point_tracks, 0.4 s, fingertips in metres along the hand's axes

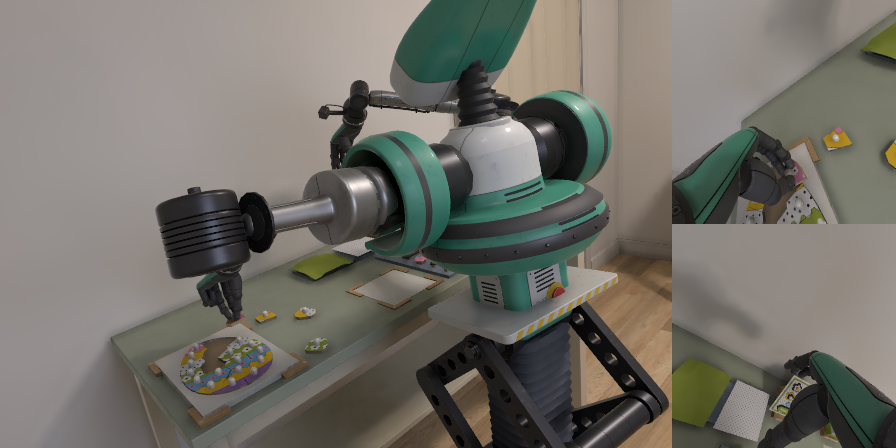R 28 -161 1344, 17 94 28, -50 -16 85, 96, tips 15 -12 123, 21 106 124, 4 106 125, -13 107 122, -28 104 102. L -223 192 1019, 18 94 29, 70 9 -71, 5, tips 15 -36 124, 24 -56 125, 6 -56 125, -10 -41 61, -22 -40 55. Base. Camera 1354, -17 -94 -28
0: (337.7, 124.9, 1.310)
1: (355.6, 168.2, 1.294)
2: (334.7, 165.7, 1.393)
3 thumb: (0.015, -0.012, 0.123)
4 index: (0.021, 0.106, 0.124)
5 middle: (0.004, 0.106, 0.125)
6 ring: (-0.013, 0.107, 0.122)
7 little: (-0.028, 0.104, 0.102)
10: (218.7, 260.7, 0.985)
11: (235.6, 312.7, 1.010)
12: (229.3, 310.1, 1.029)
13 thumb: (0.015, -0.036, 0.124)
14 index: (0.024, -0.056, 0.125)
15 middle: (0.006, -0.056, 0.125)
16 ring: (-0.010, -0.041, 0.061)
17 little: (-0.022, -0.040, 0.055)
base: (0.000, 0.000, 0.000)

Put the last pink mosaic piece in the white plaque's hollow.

0: (337.7, 124.7, 1.310)
1: (355.5, 168.0, 1.295)
2: (334.6, 165.5, 1.393)
10: (193.3, 272.0, 0.977)
11: (211.5, 322.5, 1.010)
12: (202.9, 323.3, 1.013)
13 thumb: (0.015, -0.039, 0.123)
14 index: (0.024, -0.054, 0.124)
15 middle: (0.006, -0.054, 0.124)
16 ring: (-0.011, -0.041, 0.061)
17 little: (-0.021, -0.040, 0.055)
